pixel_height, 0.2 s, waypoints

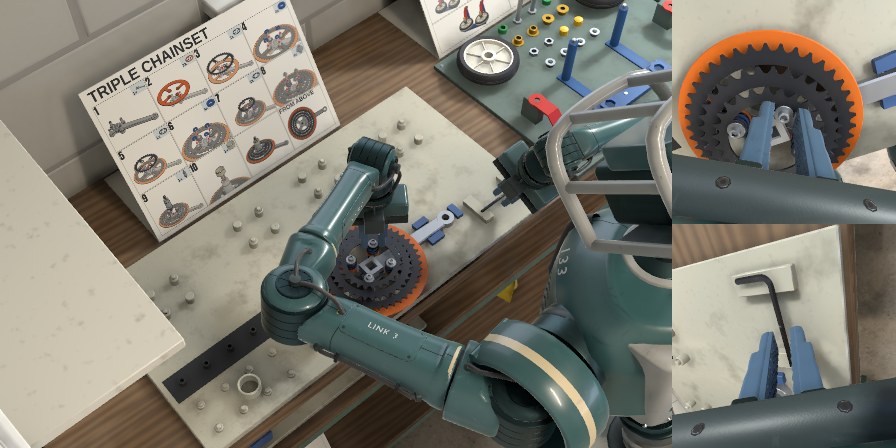R 244 1298 988, -26 91 31, 58 41 -70, 13. L 11 1283 890, 0 100 0, 100 0 4, 19. Base. Camera 1347, -3 81 58, 100 4 0

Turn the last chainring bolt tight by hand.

R504194049 L372238064500440500500 B500500500
